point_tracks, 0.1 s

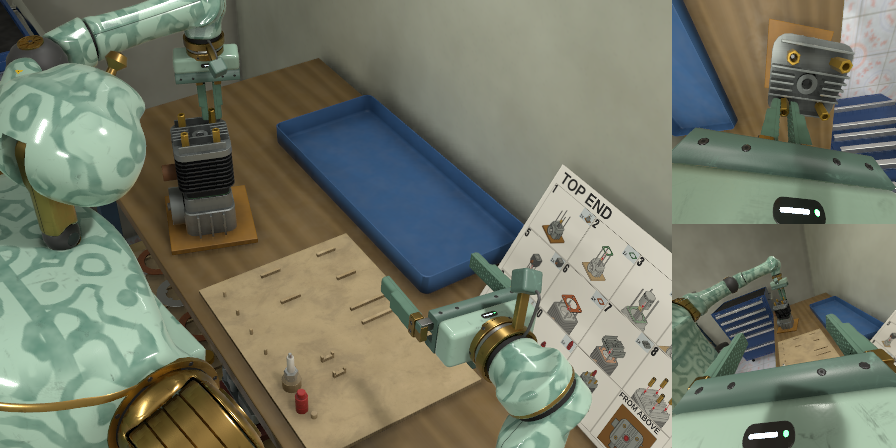R 115 61 1052, -44 -52 74, 90 -21 38, 110. L -223 -202 1625, 0 77 63, -99 10 -11, 12. Base. Camera 1109, -1 -77 -64
0: (492.5, 338.7, 0.964)
1: (385.2, 289.1, 1.027)
2: (481.0, 262.8, 1.077)
10: (204.2, 50.6, 1.549)
11: (201.7, 111.1, 1.623)
12: (219.6, 109.6, 1.627)
base: (0.000, 0.000, 0.000)

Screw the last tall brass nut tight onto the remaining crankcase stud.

0: (492.3, 338.7, 0.963)
1: (385.0, 289.1, 1.027)
2: (480.9, 262.8, 1.077)
10: (204.0, 50.2, 1.549)
11: (205.9, 109.0, 1.628)
12: (215.8, 111.0, 1.622)
